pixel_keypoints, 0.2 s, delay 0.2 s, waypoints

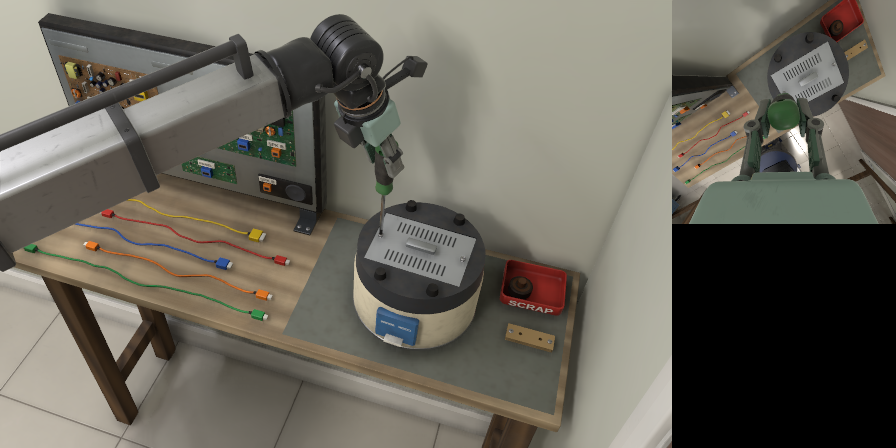R 72 -97 1002, 26 48 83, 65 55 -52, 32. Base. Camera 986, 0 -68 -73

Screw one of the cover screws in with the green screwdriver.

R524303533548397497545410512 B500500500
